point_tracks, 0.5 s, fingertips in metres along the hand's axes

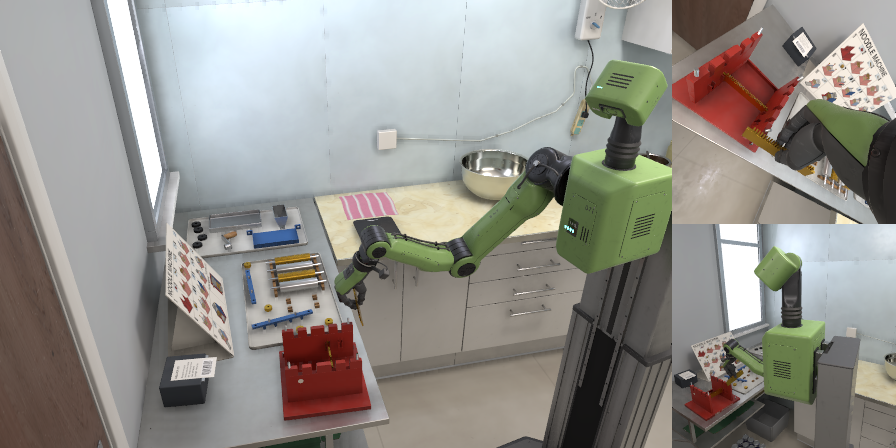R 57 221 1533, 28 68 68, -95 31 7, 0, tips 15 38 124, 24 53 125, 6 53 125, -10 43 56. Base. Camera 1973, -3 -87 -49
0: (344.2, 275.5, 1.451)
1: (358.8, 300.5, 1.532)
2: (352.0, 302.6, 1.534)
3 thumb: (0.015, 0.038, 0.124)
4 index: (0.024, 0.053, 0.125)
5 middle: (0.006, 0.053, 0.125)
6 ring: (-0.010, 0.043, 0.056)
base: (0.000, 0.000, 0.000)

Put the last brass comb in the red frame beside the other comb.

0: (340.2, 290.9, 1.391)
1: (345.6, 325.8, 1.455)
2: (338.2, 326.8, 1.453)
3 thumb: (0.016, 0.048, 0.121)
4 index: (0.023, 0.049, 0.124)
5 middle: (0.006, 0.048, 0.123)
6 ring: (-0.010, 0.042, 0.056)
